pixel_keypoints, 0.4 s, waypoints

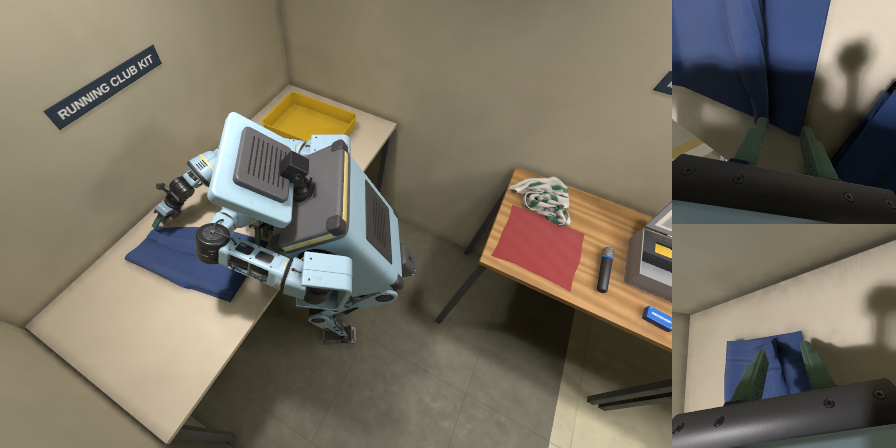R -733 -5 1396, -64 64 42, 20 -39 90, 42. L -299 56 1359, -12 83 54, 38 -46 80, 42. Base. Camera 1204, 0 -55 -83

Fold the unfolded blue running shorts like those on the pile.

R336460489320495493332483499 L424478485431507495420522491 B500500500
